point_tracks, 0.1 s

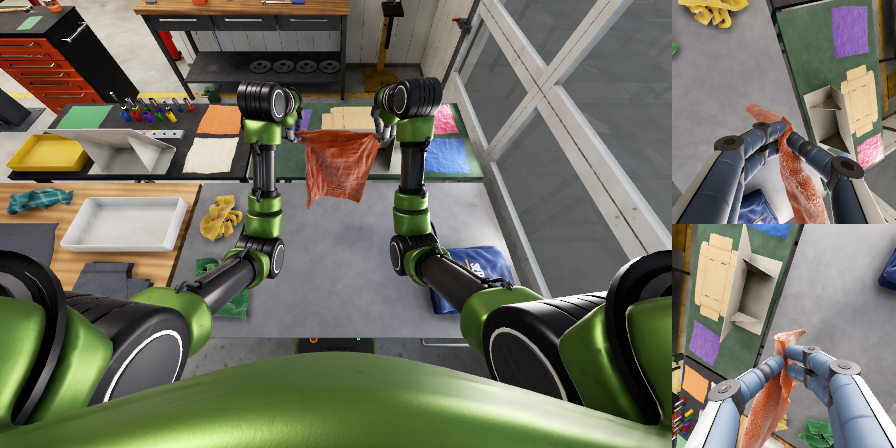R 132 -277 706, 0 17 98, 42 89 -16, 1, tips 0 -8 146, 12 10 146, -12 10 146. L -122 -273 711, 0 17 99, 40 -90 16, 0, tips 0 9 145, 12 -5 147, -12 -6 147. Base. Head 0 62. Camera 1827, 0 -47 -88
0: (387.9, 103.6, 0.588)
1: (377.6, 127.6, 0.708)
2: (380.8, 133.4, 0.704)
3: (0.000, -0.008, 0.146)
4: (0.012, 0.010, 0.146)
5: (-0.012, 0.010, 0.146)
10: (286.8, 106.2, 0.592)
11: (296.1, 129.7, 0.712)
12: (293.3, 135.3, 0.709)
13: (0.000, 0.009, 0.145)
14: (0.012, -0.005, 0.147)
15: (-0.012, -0.006, 0.147)
base: (0.000, 0.000, 0.000)
head: (0.000, 1.083)

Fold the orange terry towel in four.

0: (388.1, 103.6, 0.588)
1: (377.8, 127.8, 0.707)
2: (380.8, 133.3, 0.704)
3: (0.000, 0.020, 0.130)
4: (0.012, -0.010, 0.137)
5: (-0.012, -0.011, 0.137)
10: (284.3, 107.4, 0.595)
11: (294.0, 130.3, 0.715)
12: (291.2, 135.9, 0.712)
13: (0.000, -0.015, 0.131)
14: (0.012, 0.014, 0.136)
15: (-0.012, 0.014, 0.136)
head: (0.002, 1.083)
